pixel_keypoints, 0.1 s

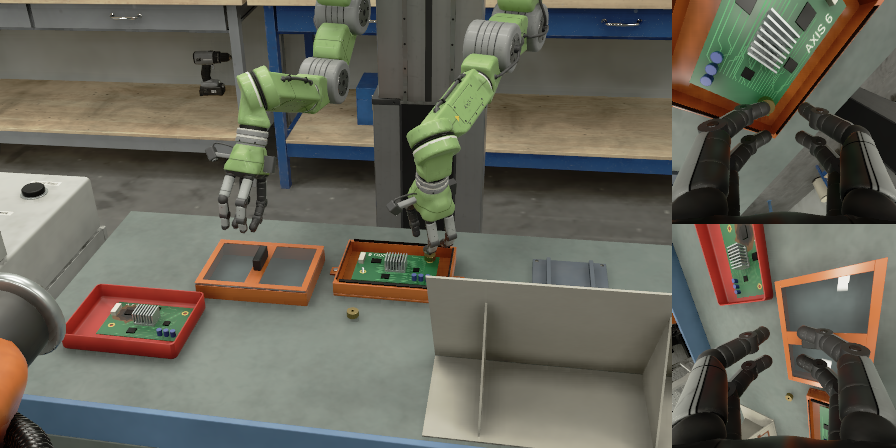R -182 -1 1574, -15 99 8, 30 -3 95, 29, tips 19 -23 147, 18 22 146, -18 22 146, -18 -22 146. L 184 24 1626, 6 66 75, -39 -68 62, 30, tips 18 23 147, 18 -23 147, -18 -22 147, -18 22 147. Base. Camera 917, -5 -86 -50

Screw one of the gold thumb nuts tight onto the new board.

R412404500397498498410497502t500501500i500500500m500500500r500500500 L593455500582508499605526502i500500500m500500500r500500499 B500500500
